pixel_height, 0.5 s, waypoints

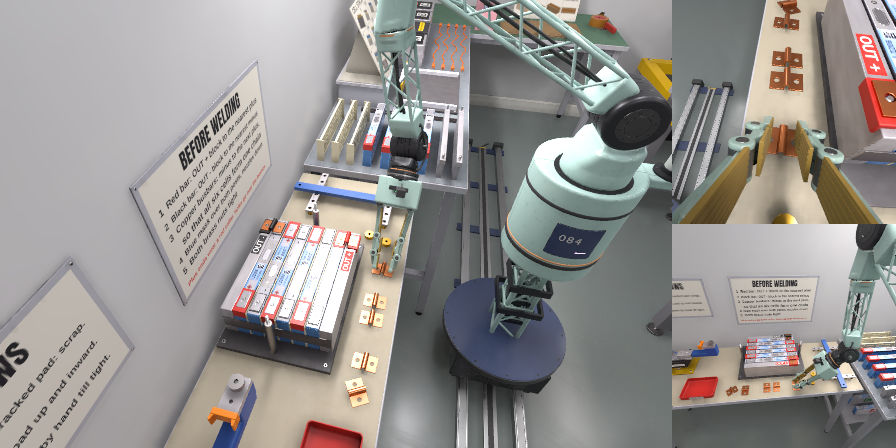R 139 870 736, -20 75 -63, -95 0 30, 32. Camera 904, 0 70 72, 100 0 0

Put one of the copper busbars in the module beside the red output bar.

R383261034501500500468
